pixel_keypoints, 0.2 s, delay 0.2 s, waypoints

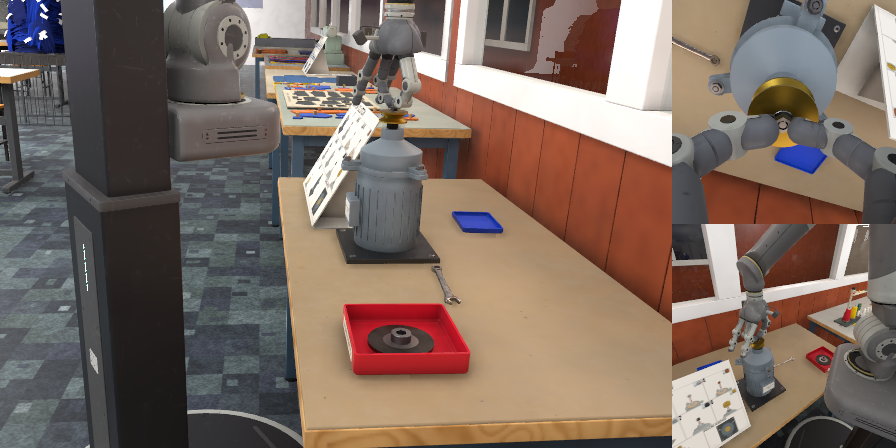R 120 -245 1346, -4 95 30, -44 -29 85, 6, tips 0 -16 158, 30 109 168, 0 13 160, -30 112 167. Base. Camera 488, 4 -95 -31

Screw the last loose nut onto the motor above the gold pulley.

R560235500557325501556324498t500505497i500492505m500492496r500492505 B500500500
